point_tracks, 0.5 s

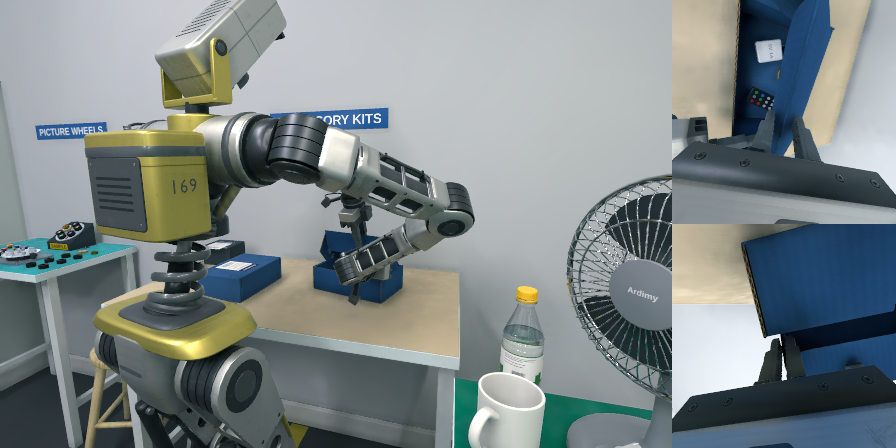R 138 119 1051, 52 5 86, -85 -7 52, 7. L 76 49 1102, 20 87 46, 50 -49 71, 25. Base. Camera 415, -1 -98 -19
0: (364.7, 267.0, 0.949)
1: (387.9, 265.4, 1.044)
2: (379.0, 264.1, 1.058)
10: (353.2, 203.6, 1.048)
11: (363.7, 235.6, 1.118)
12: (356.9, 243.4, 1.086)
base: (0.000, 0.000, 0.000)

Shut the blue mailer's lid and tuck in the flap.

0: (363.3, 267.5, 0.940)
1: (387.7, 265.8, 1.035)
2: (376.1, 264.0, 1.053)
10: (353.3, 204.8, 1.051)
11: (363.6, 236.7, 1.121)
12: (356.9, 244.4, 1.089)
